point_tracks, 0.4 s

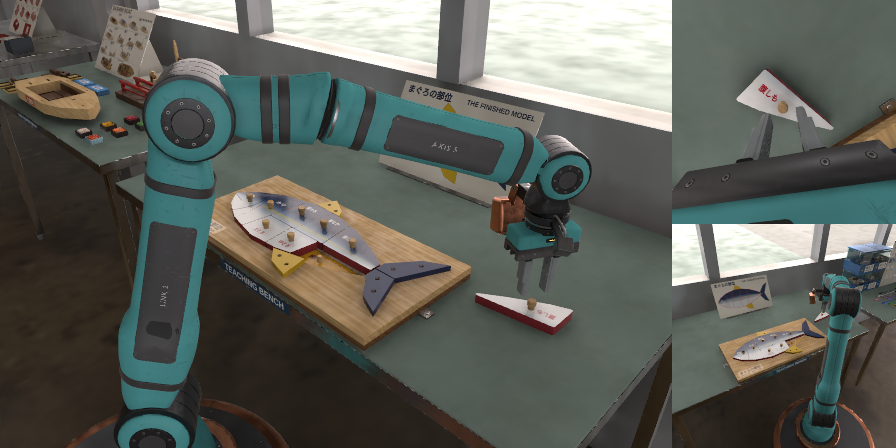R 345 107 995, 2 87 49, -97 13 -18, 32. Base. Camera 663, -3 -87 -49
0: (543.7, 224.7, 0.936)
1: (546.4, 282.3, 1.000)
2: (519.3, 286.8, 0.990)
base: (0.000, 0.000, 0.000)

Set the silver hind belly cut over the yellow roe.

0: (543.4, 231.1, 0.941)
1: (546.5, 288.0, 1.005)
2: (519.5, 292.6, 0.995)
